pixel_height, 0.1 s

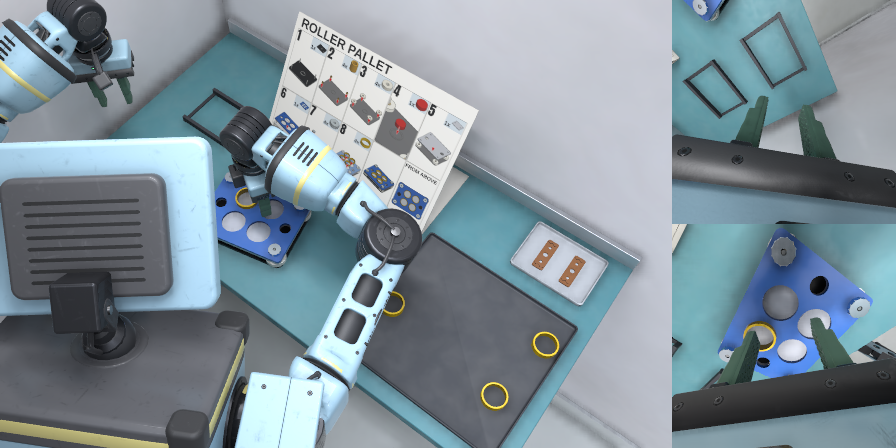R -169 1138 714, 0 100 1, 35 1 -94, 59. L -431 980 839, 0 100 0, -99 0 -16, 36. Base. Camera 1231, -2 87 50, 100 2 0

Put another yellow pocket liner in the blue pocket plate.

R280212092499500500500 L114096251
